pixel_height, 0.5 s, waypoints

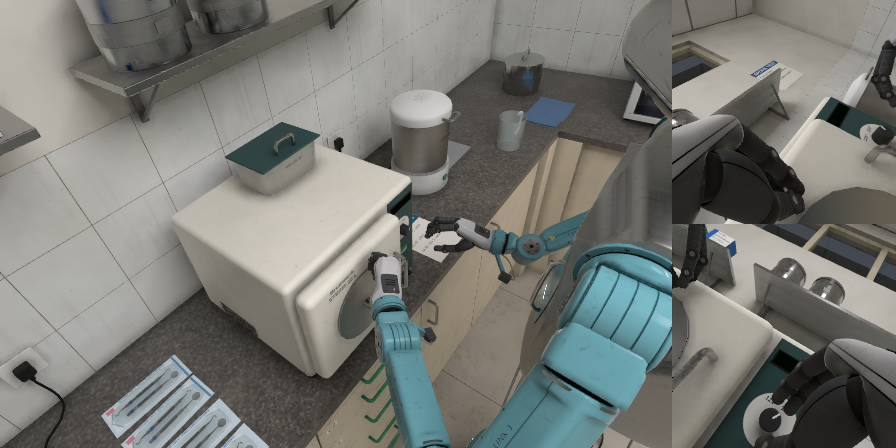R 158 776 785, -84 48 26, -43 -87 23, 32, tips 15 23 124, 21 70 125, 4 70 125. L 2 697 632, -29 59 75, -17 74 -65, 0, tips 15 -41 124, 22 -51 125, 4 -49 125. Camera 1002, -8 66 75, 99 12 0

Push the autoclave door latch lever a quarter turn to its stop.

R434240226500500500499t500500500i500500500 L393289224507482512500t500497499i499503499m500500500
